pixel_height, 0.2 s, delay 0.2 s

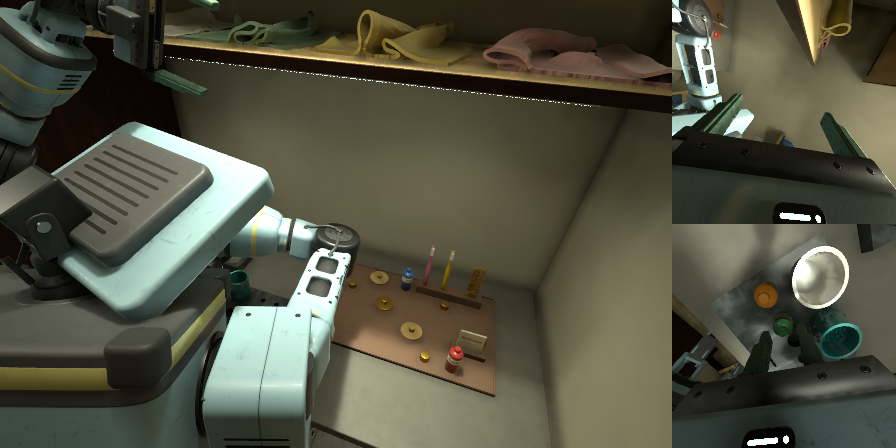R -293 642 630, -1 100 1, 58 0 81, 36. L -189 87 557, 92 32 -21, 31 -95 -4, 110. Base. Camera 734, 2 57 82, 100 -3 0

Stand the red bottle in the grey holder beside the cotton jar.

R237284129499511499504 L201048647500500500500 B500500500
